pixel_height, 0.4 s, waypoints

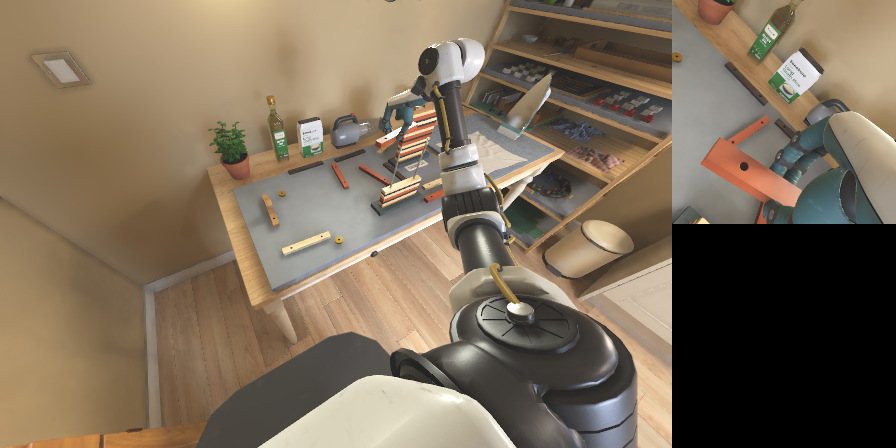R 177 340 619, 0 100 0, -66 0 75, 17, tips 15 31 124, 23 63 125, 7 63 125, -10 43 56, -22 42 51. Base. Head -29 49. Camera 666, 1 78 63, 100 -2 0

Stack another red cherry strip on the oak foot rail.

R412128330501525500485t502519494i499490497m499490496r500499500l500500500 B500500500
